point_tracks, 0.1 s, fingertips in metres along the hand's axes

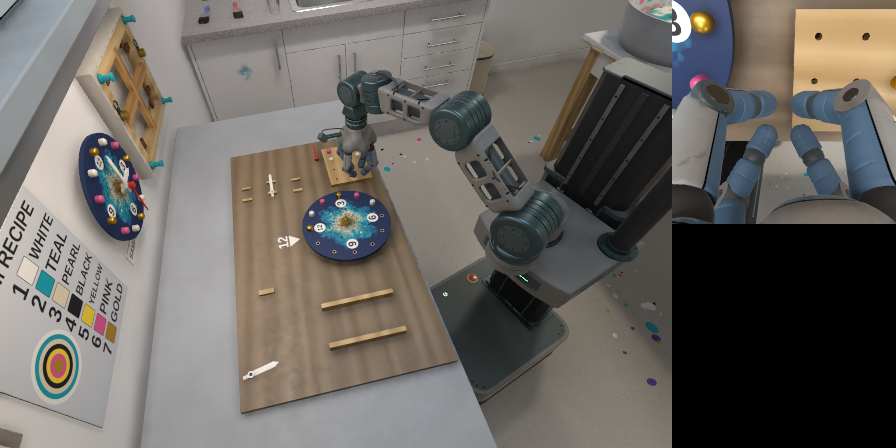R 65 -170 1108, 6 64 77, 54 -67 51, 24, tips 0 -22 157, 21 0 157, 0 22 157, -22 0 157. Base. Camera 839, -6 -63 -77
0: (355.6, 134.6, 1.016)
1: (352.6, 171.4, 1.097)
2: (360.1, 162.7, 1.120)
3 thumb: (0.000, -0.022, 0.157)
4 index: (0.021, 0.000, 0.157)
5 middle: (0.000, 0.022, 0.157)
6 ring: (-0.022, 0.000, 0.157)
base: (0.000, 0.000, 0.000)

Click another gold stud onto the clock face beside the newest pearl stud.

0: (349.2, 126.5, 1.053)
1: (346.5, 162.6, 1.134)
2: (353.9, 154.4, 1.157)
4 index: (0.022, 0.000, 0.157)
6 ring: (-0.021, 0.000, 0.157)
